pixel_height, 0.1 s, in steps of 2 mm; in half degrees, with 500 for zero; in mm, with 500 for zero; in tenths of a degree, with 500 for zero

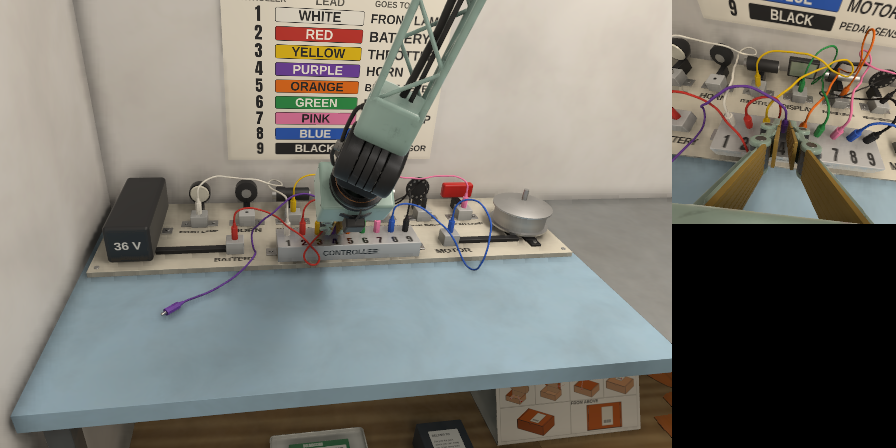R 27 483 866, -11 70 70, 99 -1 16, 11. Base. Camera 1414, 3 49 87, 100 -6 0

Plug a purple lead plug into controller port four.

R334223465500499501515 B500500500
